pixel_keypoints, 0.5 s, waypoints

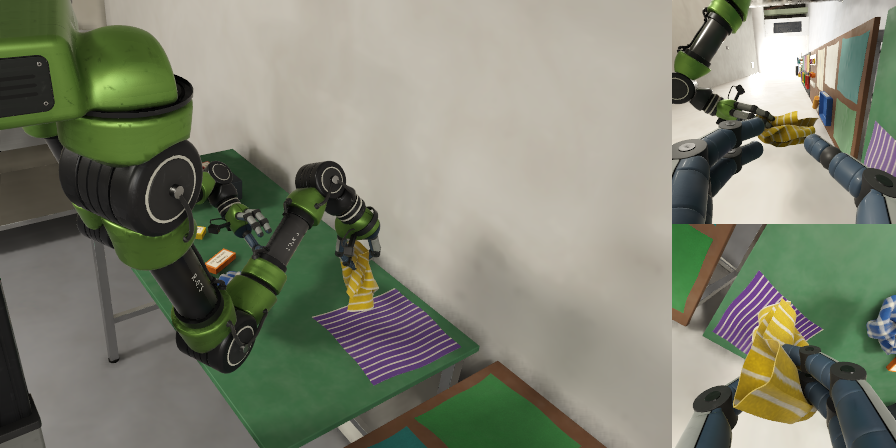R 45 77 1303, 2 67 74, -99 -10 12, 0, tips 0 -7 146, 12 4 147, -12 4 148. L -171 38 1446, 62 42 -67, 5 83 56, 35, tips 0 27 145, 12 -26 146, -12 -26 146. Base. Camera 1071, 9 -85 -52

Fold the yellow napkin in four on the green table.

R518484500527539501517537503t500530481i500477487m500474485 L392519499426553501426516511t500500500i500499500m500500500 B500500500
